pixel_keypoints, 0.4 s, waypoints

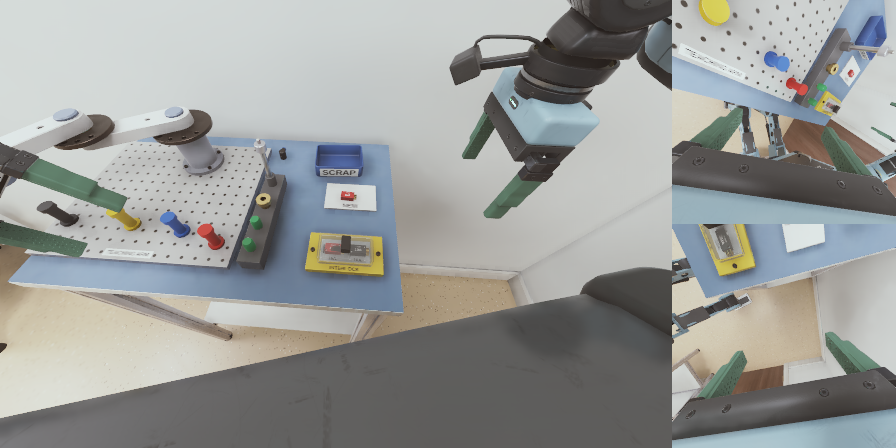R 214 -67 326, 0 57 82, 8 -82 57, 110. L -310 2 282, 57 41 72, 80 -49 -35, 110. Base. Head -11 56. Camera 376, 0 -56 -83

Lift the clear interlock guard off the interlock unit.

R708299500659482500633388500 L220339329403460377322503389 B500500500 E501500
